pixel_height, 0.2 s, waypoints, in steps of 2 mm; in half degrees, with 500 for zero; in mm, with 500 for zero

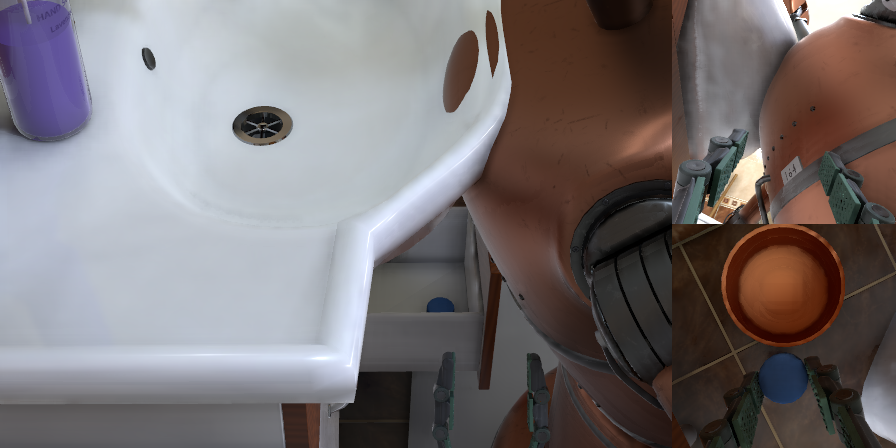R -106 1290 1445, -16 98 12, 21 -8 97, 42. L 131 878 680, 1 -82 57, 100 -4 -7, 70. Camera 1476, -2 70 72, 100 3 0

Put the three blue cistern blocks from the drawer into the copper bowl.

R279178074503498495491 L490374299
